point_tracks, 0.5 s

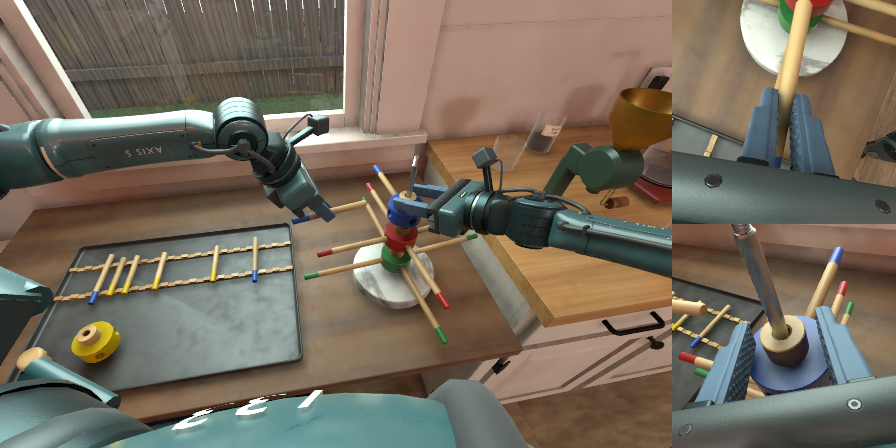R 137 -51 581, -67 -23 70, 70 -50 51, 46. L -19 -23 547, 49 46 74, 36 66 -66, 11. Base. Head 21 45. Camera 620, 0 -71 -71
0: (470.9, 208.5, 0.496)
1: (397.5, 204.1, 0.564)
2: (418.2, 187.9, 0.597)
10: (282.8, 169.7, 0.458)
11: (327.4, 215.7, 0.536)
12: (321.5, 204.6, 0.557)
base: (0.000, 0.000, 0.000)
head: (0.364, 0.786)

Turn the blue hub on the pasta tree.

0: (478.0, 196.8, 0.513)
1: (404.7, 201.8, 0.566)
2: (411.5, 189.4, 0.591)
10: (307.4, 183.6, 0.488)
11: (345.8, 224.4, 0.567)
12: (342.2, 217.2, 0.581)
base: (0.000, 0.000, -0.001)
head: (0.361, 0.785)
